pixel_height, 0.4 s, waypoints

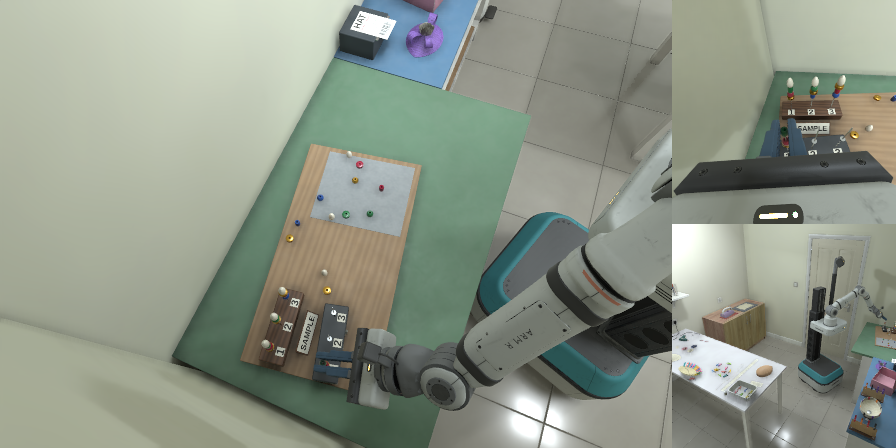R -58 771 78, -82 55 14, 17 1 99, 10. Camera 900, -4 92 39, 100 5 0

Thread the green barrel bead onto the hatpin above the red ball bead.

R323362125500500500490
